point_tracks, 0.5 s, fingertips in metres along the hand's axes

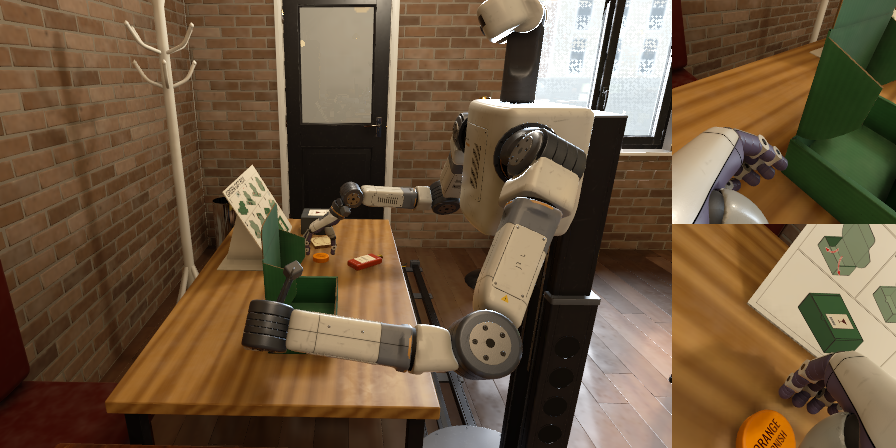R -53 92 1504, 1 95 33, -100 -1 4, 69, tips 15 6 125, 21 90 126, 4 90 125, -12 91 122, -27 92 108. L -96 220 880, 45 47 76, 82 12 -56, 81, tips 15 1 124, 21 -95 126, 4 -95 125, -13 -96 122, -27 -93 108. Base. Camera 1413, 0 -95 -33
0: (318.9, 216.6, 1.465)
1: (332.5, 250.0, 1.502)
2: (306.6, 249.8, 1.506)
3 thumb: (0.015, 0.006, 0.125)
4 index: (0.021, 0.090, 0.126)
5 middle: (0.004, 0.090, 0.125)
6 ring: (-0.012, 0.091, 0.122)
7 little: (-0.027, 0.092, 0.108)
10: (251.4, 314.7, 0.788)
11: (306.8, 340.2, 0.851)
12: (268.4, 326.8, 0.908)
13 thumb: (0.015, 0.001, 0.124)
14 index: (0.021, -0.095, 0.126)
15 middle: (0.004, -0.095, 0.125)
16 ring: (-0.013, -0.096, 0.122)
17 little: (-0.027, -0.093, 0.108)
base: (0.000, 0.000, 0.000)

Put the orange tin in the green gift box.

0: (319.0, 222.0, 1.472)
1: (333.0, 255.2, 1.509)
2: (306.2, 254.9, 1.512)
3 thumb: (0.015, 0.003, 0.125)
4 index: (0.021, 0.091, 0.126)
10: (251.4, 314.7, 0.788)
11: (306.9, 340.2, 0.851)
12: (268.3, 326.8, 0.908)
17 little: (-0.028, -0.096, 0.106)
